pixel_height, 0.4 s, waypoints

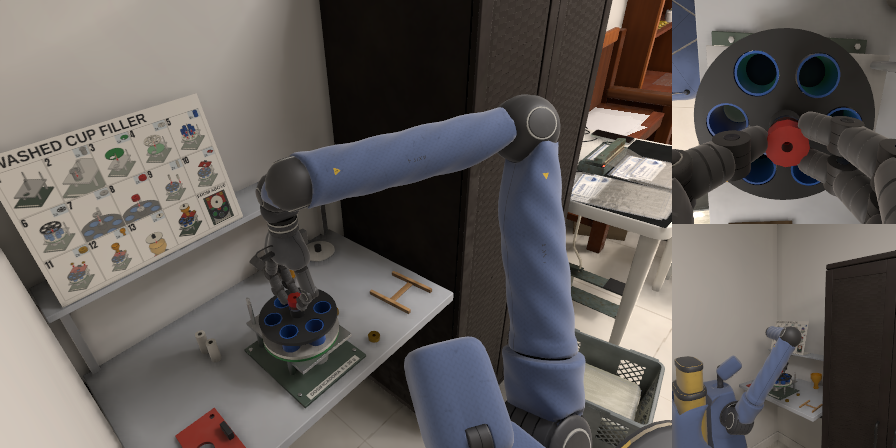R -152 649 734, -2 100 1, -68 -3 73, 21, tips 0 -23 176, 15 20 177, -15 21 177. Base. Camera 838, -5 54 84, 100 10 0

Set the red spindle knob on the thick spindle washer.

R294296189500489500485t500502499i500499500m500499500 B500500500
